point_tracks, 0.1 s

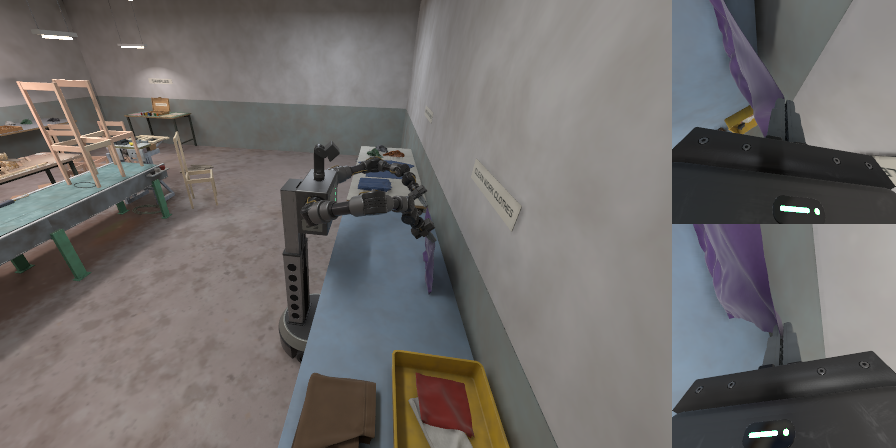R 512 81 1474, 70 60 38, 71 -54 -45, 2. L 576 -123 1802, 44 84 -31, 71 -54 -45, 1. Base. Camera 1180, 2 -86 -50
0: (418.9, 224.8, 1.428)
1: (430.4, 239.6, 1.478)
2: (434.0, 237.4, 1.469)
10: (414.6, 188.9, 1.839)
11: (425.9, 203.0, 1.797)
12: (423.1, 204.9, 1.806)
base: (0.000, 0.000, 0.000)

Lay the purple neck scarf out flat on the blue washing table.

0: (413.6, 227.8, 1.440)
1: (425.0, 242.4, 1.492)
2: (428.2, 240.5, 1.483)
10: (410.4, 191.7, 1.854)
11: (421.2, 205.9, 1.812)
12: (418.6, 207.6, 1.821)
